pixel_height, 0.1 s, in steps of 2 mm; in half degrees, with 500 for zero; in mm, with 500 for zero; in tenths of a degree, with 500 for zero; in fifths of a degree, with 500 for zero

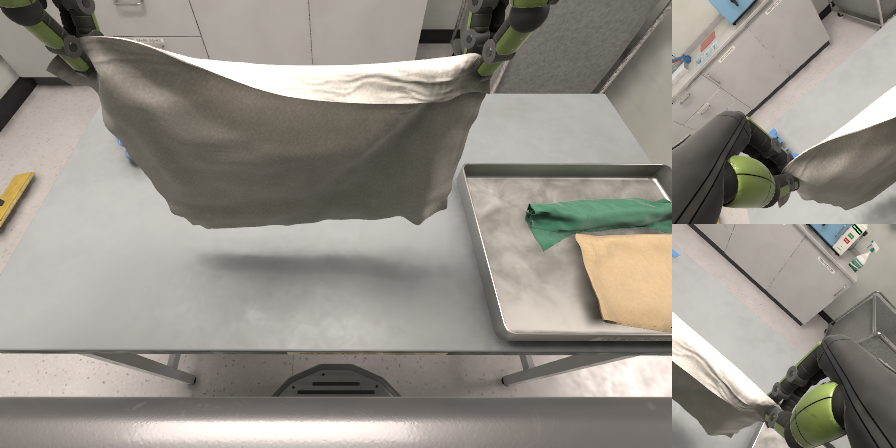R 122 153 262, -1 100 1, -11 -1 99, 0, tips 18 32 123, 23 46 124, 5 42 123, -10 43 56, -22 42 51. L -214 157 266, 0 100 0, -11 0 -99, 0, tips 16 -42 125, 23 -51 126, 6 -47 125, -10 -43 56, -22 -42 51. Base. Head 0 58. Camera 1326, 0 85 53, 100 0 0

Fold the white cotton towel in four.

R482051586t500524490i496488495m499491495r500500500l501499500 L082053584t503469485i497515494m499514492r500500500l500500500 B494500500 E500500
